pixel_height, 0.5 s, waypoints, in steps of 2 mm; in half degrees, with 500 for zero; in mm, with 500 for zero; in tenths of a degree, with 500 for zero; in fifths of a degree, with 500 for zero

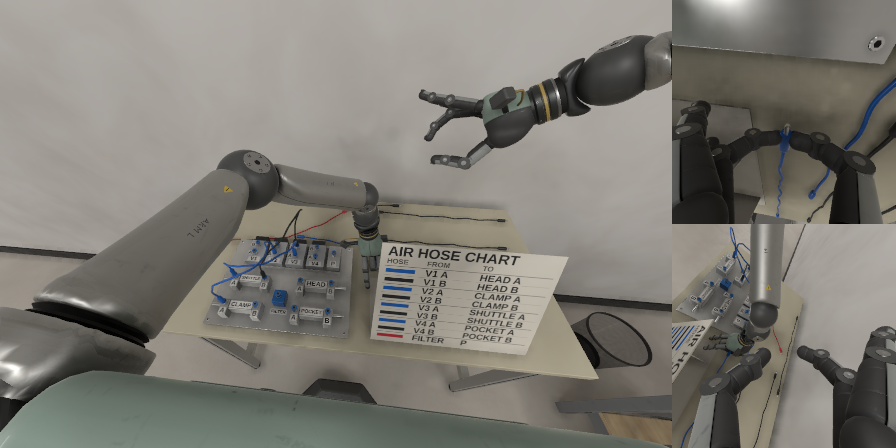R 200 240 409, -74 62 27, -22 -60 77, 30, tips 0 -24 145, 23 98 133, 0 23 147, -23 102 129. L 132 681 401, 22 96 -14, 12 12 99, 6, tips 0 14 128, 23 -86 141, 0 -9 131, -23 -85 142. Base. Head 6 49. Camera 1552, 0 76 65, 100 0 0

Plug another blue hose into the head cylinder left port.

R435146656500500500501t500501500i500504496m500500500r500501500 L374240480521486514494t500494497i500508504m500512492r500504503 B500500500 E500499
